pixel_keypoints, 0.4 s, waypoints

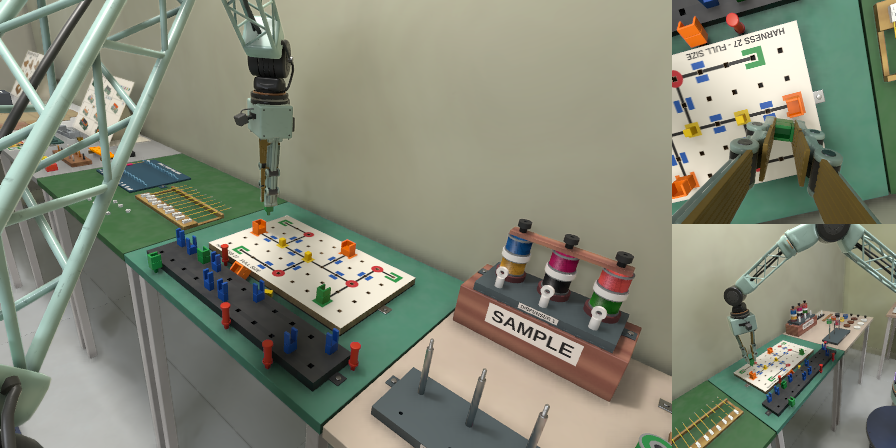R -177 -76 1100, -8 91 42, -43 -41 81, 23. Base. Camera 530, 7 -90 -43

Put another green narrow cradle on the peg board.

R448389557451455561444449548 B500500500
